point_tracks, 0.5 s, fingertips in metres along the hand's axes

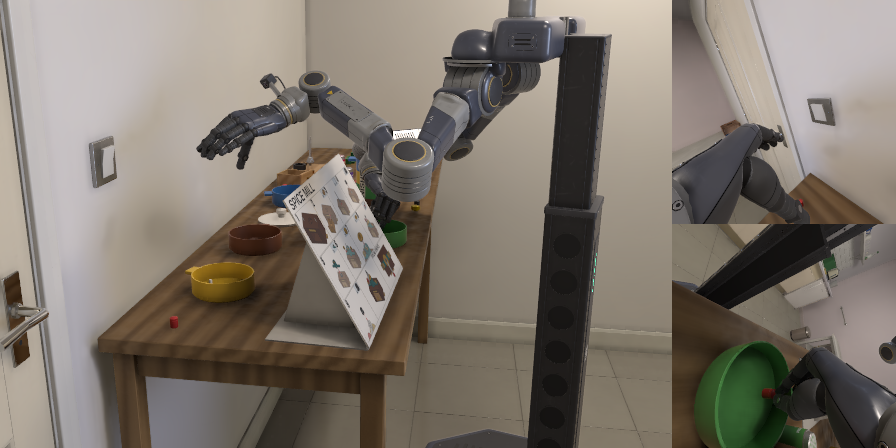R 107 11 1891, -32 95 -5, 69 20 -69, 0, tips 15 38 125, 17 49 125, 7 43 74, -10 40 66, -21 39 60. L -225 -134 1459, -56 81 15, 50 19 84, 96, tips 15 12 123, 21 -106 124, 4 -106 125, -13 -107 122, -28 -104 102. Base. Camera 596, 0 -96 -28
0: (390.8, 183.4, 1.897)
1: (373.5, 226.5, 1.898)
2: (379.2, 228.1, 1.884)
3 thumb: (0.015, 0.038, 0.125)
4 index: (0.017, 0.049, 0.125)
5 middle: (0.007, 0.043, 0.074)
6 ring: (-0.010, 0.040, 0.066)
7 little: (-0.021, 0.039, 0.060)
10: (254.8, 105.1, 1.440)
11: (239.8, 163.1, 1.508)
12: (202.9, 147.6, 1.410)
13 thumb: (0.015, 0.012, 0.123)
14 index: (0.021, -0.106, 0.124)
15 middle: (0.004, -0.106, 0.125)
16 ring: (-0.013, -0.107, 0.122)
17 little: (-0.028, -0.104, 0.102)
base: (0.000, 0.000, 0.000)

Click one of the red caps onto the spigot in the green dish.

0: (390.5, 185.2, 1.898)
1: (373.1, 228.3, 1.899)
2: (378.8, 229.9, 1.885)
3 thumb: (0.016, 0.047, 0.123)
4 index: (0.017, 0.047, 0.124)
5 middle: (0.007, 0.043, 0.070)
6 ring: (-0.010, 0.040, 0.063)
7 little: (-0.021, 0.039, 0.057)
10: (254.9, 105.0, 1.440)
11: (239.9, 163.0, 1.508)
12: (202.9, 147.5, 1.410)
